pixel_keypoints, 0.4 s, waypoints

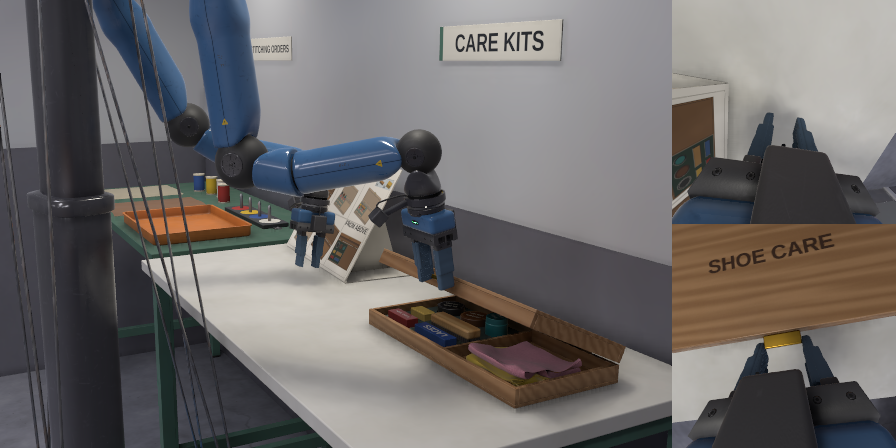R 173 93 1383, 16 95 28, 46 18 -87, 50. L -67 89 1893, -13 99 8, -90 -8 -43, 30. Base. Camera 525, 0 -98 -20

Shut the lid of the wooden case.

R577537501576626500596641503 L477480500461554500480555500 B500500500
